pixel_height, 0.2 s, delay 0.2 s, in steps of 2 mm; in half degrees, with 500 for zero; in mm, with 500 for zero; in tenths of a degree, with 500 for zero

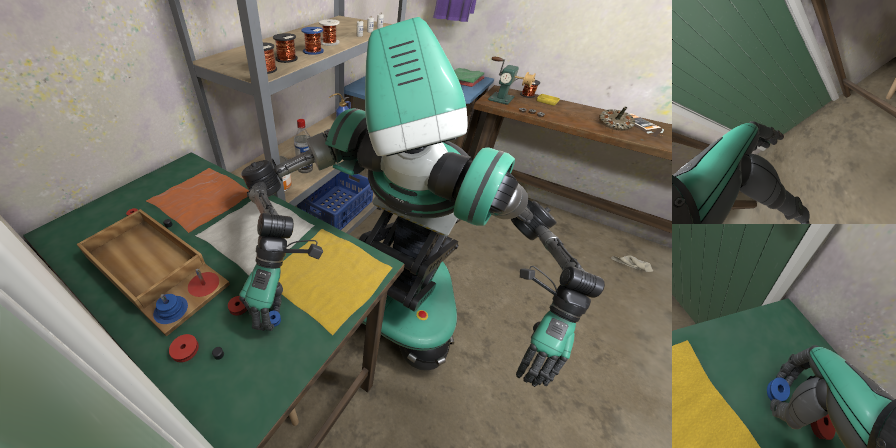R -158 693 427, 0 100 0, -34 0 -94, 25, tips 15 26 124, 23 68 125, 6 66 125, -10 41 60, -21 40 55. L 465 804 383, 0 100 0, 59 0 81, 96, tips 15 12 123, 21 -106 124, 4 -106 125, -13 -107 122, -28 -104 102. Base. Camera 1488, -1 68 73, 100 1 0

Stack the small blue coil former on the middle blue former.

R271315400500500500485t502521493i499489497m500490496r499501497l500500498 L528355342 B500500500
